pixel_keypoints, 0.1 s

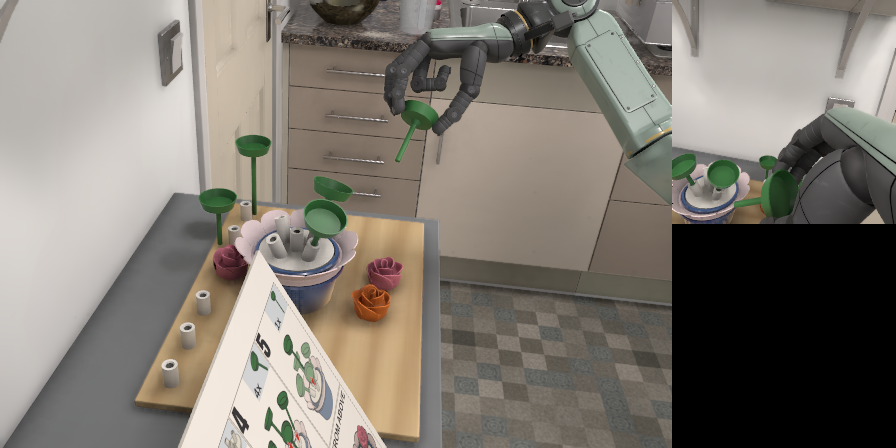R 118 -158 964, -45 89 5, -89 -45 4, 45, tips 20 23 149, 31 85 150, 8 88 150, -13 51 68. Camera 603, 5 -85 -52

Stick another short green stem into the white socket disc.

R606181454586317470553295463t500511499i500497499m500493498r500500500
